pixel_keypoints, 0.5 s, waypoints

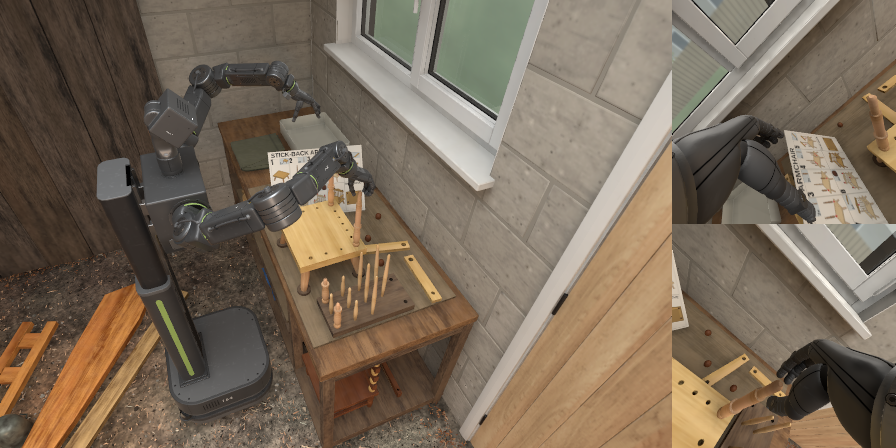R 77 -107 1323, 0 73 68, 92 -26 29, 26, tips 13 20 105, 18 58 106, 3 58 105, -11 59 103, -23 60 92. L -114 -409 1540, -2 73 68, -92 25 -30, 81, tips 13 10 103, 18 -89 104, 3 -90 105, -11 -90 102, -24 -88 86. Base. Camera 1243, 2 -73 -68

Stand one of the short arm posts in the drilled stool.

R514416468505465469520459471t500500500i500500500r500500500l500500500 L469295500 B500500500
